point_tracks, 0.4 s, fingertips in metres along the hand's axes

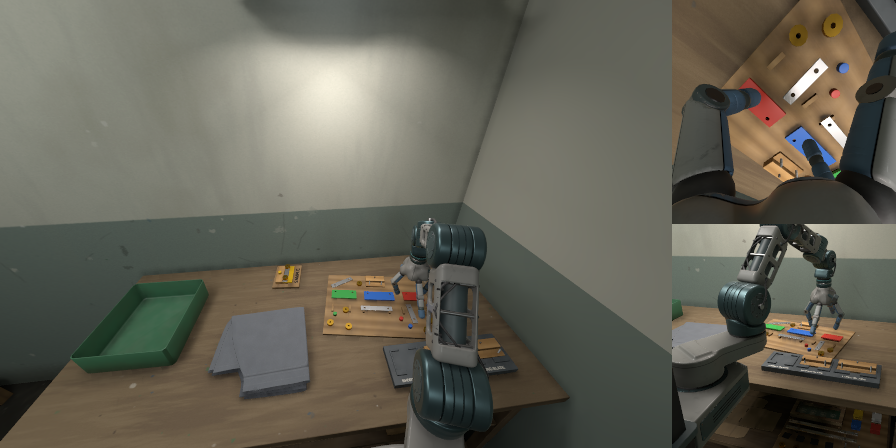R 295 264 887, 0 86 52, -100 1 -1, 82, tips 0 -51 158, 124 0 138, 0 50 158, -124 0 138. Base. Camera 773, 0 -85 -52
0: (415.0, 266.8, 0.825)
1: (422.4, 289.5, 0.888)
2: (396.6, 289.8, 0.887)
3 thumb: (0.000, -0.051, 0.158)
4 index: (0.124, 0.000, 0.138)
5 middle: (0.000, 0.050, 0.158)
6 ring: (-0.124, 0.000, 0.138)
base: (0.000, 0.000, 0.000)

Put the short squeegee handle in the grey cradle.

0: (392.2, 255.2, 0.887)
1: (400.6, 277.4, 0.948)
2: (376.2, 277.0, 0.950)
4 index: (0.123, 0.000, 0.138)
5 middle: (0.000, 0.051, 0.158)
